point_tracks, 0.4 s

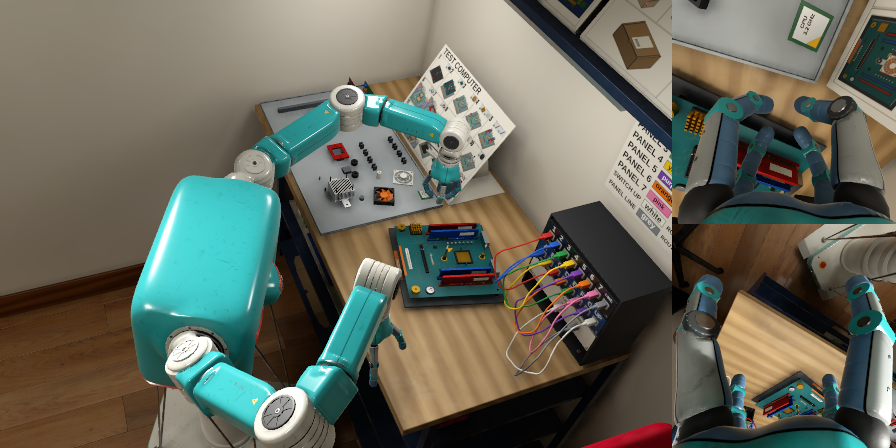R 60 245 1255, -6 68 73, -14 -73 67, 126, tips 0 -73 123, 72 0 123, 0 72 123, -72 0 123. L 290 -83 1787, -7 68 73, 15 -72 68, 32, tips 0 22 123, 22 0 123, 0 -23 123, -23 0 123. Base. Camera 1326, 5 -68 -73
0: (371.5, 312.1, 1.168)
1: (372.4, 380.6, 1.206)
2: (359.3, 316.6, 1.304)
3: (0.000, -0.073, 0.123)
4: (0.072, 0.000, 0.123)
5: (0.000, 0.072, 0.123)
6: (-0.072, 0.000, 0.123)
10: (446.9, 161.2, 1.699)
11: (438.8, 186.9, 1.805)
12: (438.1, 199.7, 1.770)
13: (0.000, 0.022, 0.123)
14: (0.022, 0.000, 0.123)
15: (0.000, -0.023, 0.123)
16: (-0.023, 0.000, 0.123)
base: (0.000, 0.000, 0.000)

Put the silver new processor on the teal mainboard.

0: (371.4, 312.2, 1.167)
1: (372.4, 380.7, 1.206)
2: (359.3, 316.7, 1.304)
10: (434.0, 154.2, 1.774)
11: (423.9, 179.3, 1.878)
12: (429.7, 191.3, 1.845)
15: (0.000, -0.022, 0.123)
16: (-0.022, 0.000, 0.123)
